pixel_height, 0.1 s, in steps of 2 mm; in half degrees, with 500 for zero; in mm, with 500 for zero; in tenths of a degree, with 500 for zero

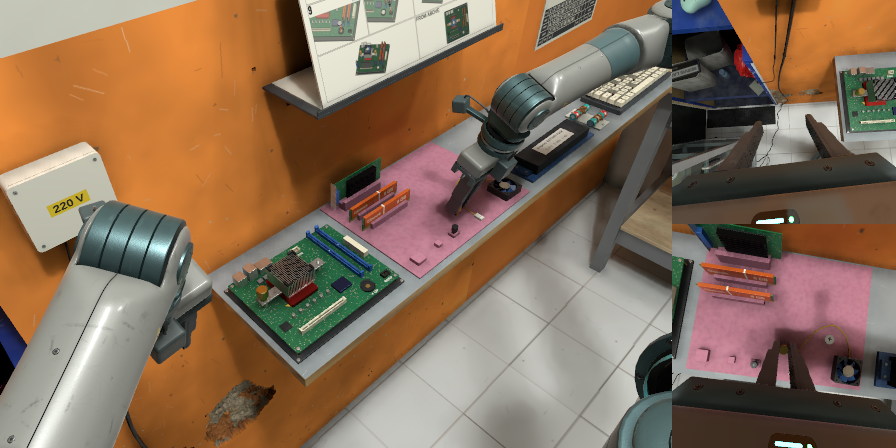R 218 652 789, -22 95 23, 73 0 68, 17. L -229 524 356, -27 93 26, 68 -1 74, 79. Base. Camera 1533, -2 66 75, 100 2 0

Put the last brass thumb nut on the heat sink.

R457201442500500500493 L148360505 B500500500
